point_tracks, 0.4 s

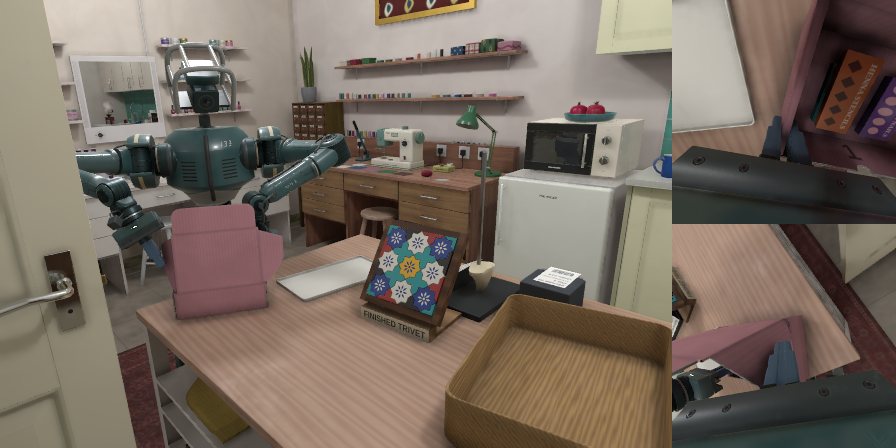R -449 98 1139, 51 85 12, -84 52 -16, 0. L -219 141 1304, 3 96 28, -97 10 -24, 9. Base. Camera 557, -4 -96 -29
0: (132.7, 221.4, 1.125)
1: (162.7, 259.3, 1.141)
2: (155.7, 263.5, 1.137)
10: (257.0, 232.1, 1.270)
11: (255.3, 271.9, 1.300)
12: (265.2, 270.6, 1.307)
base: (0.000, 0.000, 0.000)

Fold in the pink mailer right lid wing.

0: (163.1, 217.5, 1.151)
1: (185.9, 258.1, 1.148)
2: (178.2, 261.4, 1.144)
10: (257.0, 233.5, 1.271)
11: (256.9, 272.9, 1.302)
12: (263.8, 272.0, 1.307)
